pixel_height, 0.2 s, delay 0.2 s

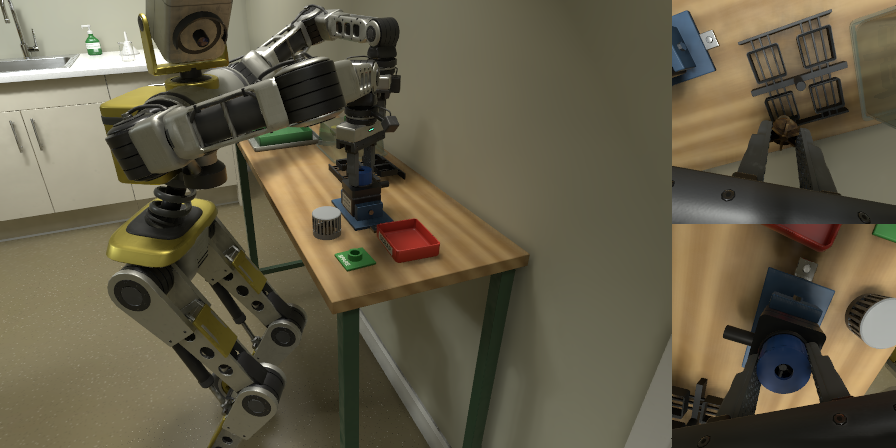R 46 394 941, 0 100 0, -62 0 -79, 45. L 103 338 1141, 0 100 0, 18 0 98, 26. Base. Camera 483, -1 48 88, 100 2 0

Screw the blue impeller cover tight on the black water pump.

R361175089500574500490 L380122146500500500494 B500500500
